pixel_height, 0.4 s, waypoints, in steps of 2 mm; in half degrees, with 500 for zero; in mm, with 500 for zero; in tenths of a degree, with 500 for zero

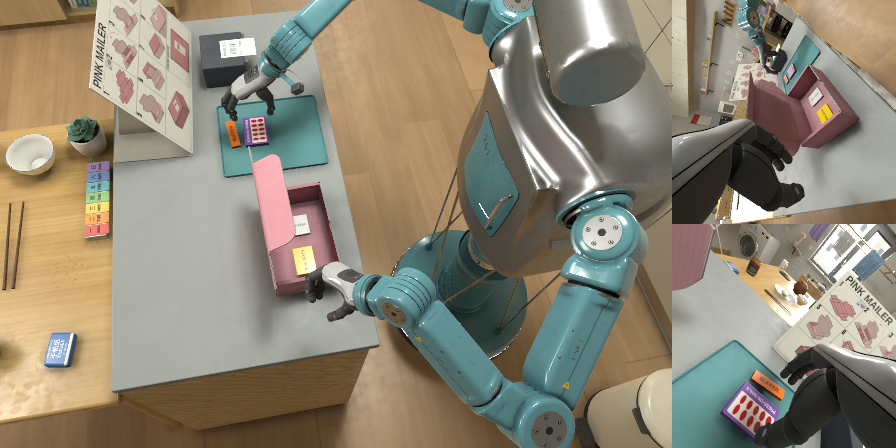R -166 1002 803, 0 100 0, -99 0 -17, 70, tips 15 4 124, 21 89 125, 4 90 125. L 13 903 293, -35 91 -24, 57 0 -82, 30, tips 16 -24 125, 21 -69 126, 4 -70 125. Base. Camera 1907, 3 89 45, 100 -4 0

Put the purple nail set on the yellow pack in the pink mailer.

R257127421500500500499t500500500i500500500m500500500 L324304502500500500501t500499500i500499500m499500500 B500500500
